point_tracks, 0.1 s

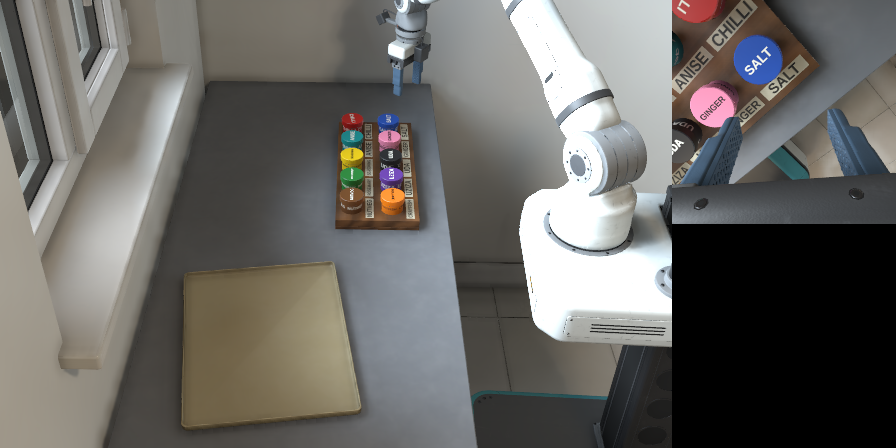R 172 -337 2111, 0 79 62, 64 -48 60, 66. Base. Camera 1196, 0 -79 -62
0: (409.1, 37.7, 2.037)
1: (395.8, 90.1, 2.085)
2: (416.8, 76.6, 2.137)
base: (0.000, 0.000, 0.000)

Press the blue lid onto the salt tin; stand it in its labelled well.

0: (426.6, 33.1, 2.027)
1: (413.0, 85.9, 2.075)
2: (433.6, 72.5, 2.127)
